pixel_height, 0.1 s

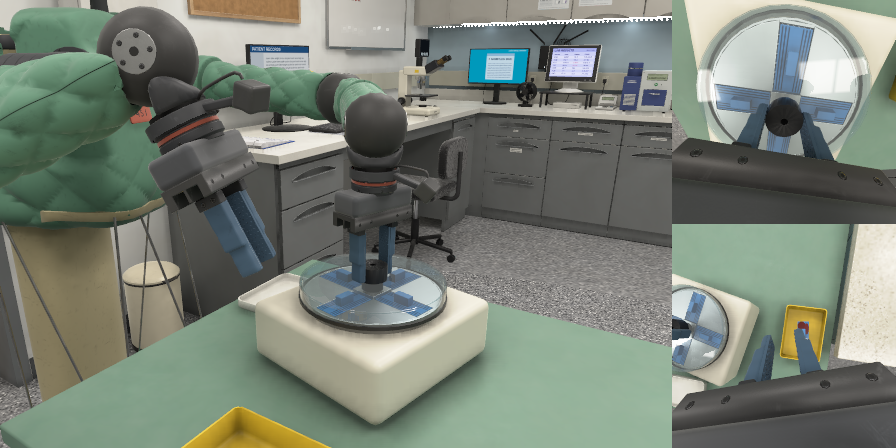R -80 186 483, 44 89 -11, -23 -1 -97, 28. L 52 297 715, 0 100 0, -77 0 -64, 43. Camera 441, 0 30 95, 100 0 0

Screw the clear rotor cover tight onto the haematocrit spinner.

L372268144500503500485
